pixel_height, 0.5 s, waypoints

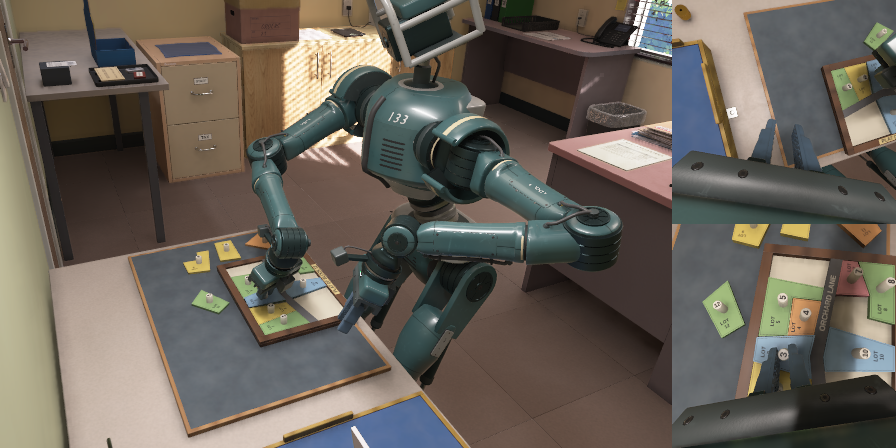R -132 783 1098, -30 87 39, 69 -9 72, 13. L 44 682 870, -43 90 1, 2 0 100, 24. Base. Camera 838, 2 48 88, 100 -4 0

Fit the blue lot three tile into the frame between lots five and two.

R264293048488500502493 L344320156 B500500500
